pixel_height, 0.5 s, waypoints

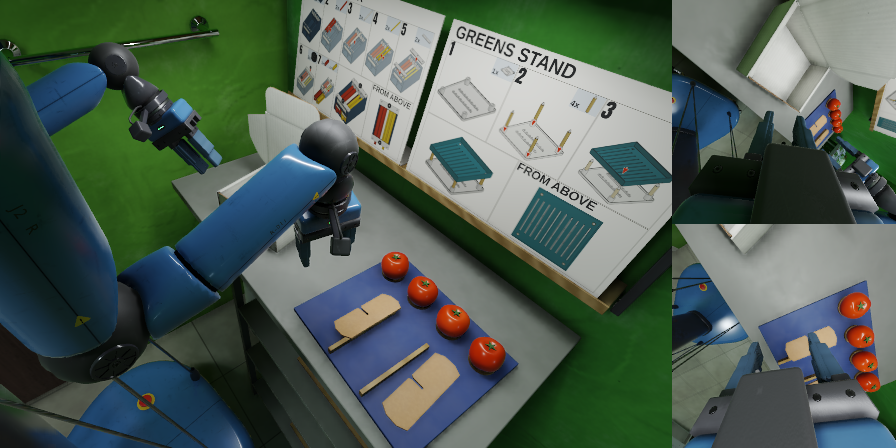R 14 478 445, 2 99 14, 92 -8 39, 66. L -231 449 647, 58 81 -3, 81 -58 -12, 30. Base. Camera 631, 5 68 73, 100 -7 0

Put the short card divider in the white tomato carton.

R351265124496568507500 L207161183500501500500 B500500500
